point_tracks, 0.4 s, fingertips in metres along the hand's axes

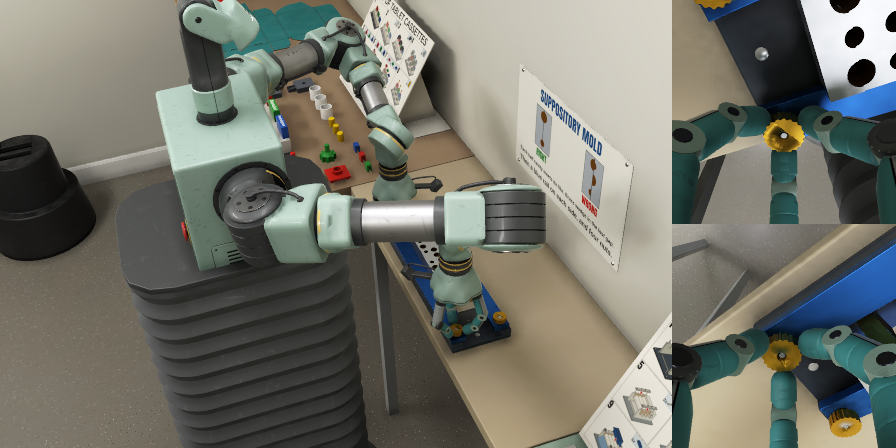R 229 193 1538, 10 79 61, 76 -45 46, 24, tips 0 -20 147, 17 10 146, -18 10 146. L 135 11 1798, 9 79 61, 43 52 -74, 21, tips 0 19 146, 16 -9 146, -15 -9 146. Base. Camera 1164, -10 -79 -61
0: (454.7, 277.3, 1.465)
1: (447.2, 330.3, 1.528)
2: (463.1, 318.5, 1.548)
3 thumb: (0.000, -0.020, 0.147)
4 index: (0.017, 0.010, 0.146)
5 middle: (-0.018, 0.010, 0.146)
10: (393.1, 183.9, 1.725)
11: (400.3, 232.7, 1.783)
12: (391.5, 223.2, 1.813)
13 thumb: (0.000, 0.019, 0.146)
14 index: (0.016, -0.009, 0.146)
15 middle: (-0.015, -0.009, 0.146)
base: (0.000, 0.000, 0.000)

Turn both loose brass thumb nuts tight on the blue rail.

0: (455.0, 277.6, 1.465)
1: (450.8, 328.4, 1.532)
2: (460.1, 321.0, 1.545)
3 thumb: (0.000, -0.014, 0.145)
4 index: (0.010, 0.006, 0.144)
5 middle: (-0.011, 0.006, 0.144)
10: (393.1, 183.9, 1.725)
11: (398.7, 231.0, 1.789)
12: (393.0, 224.9, 1.808)
13 thumb: (0.000, 0.011, 0.143)
14 index: (0.005, -0.004, 0.141)
15 middle: (-0.006, -0.003, 0.141)
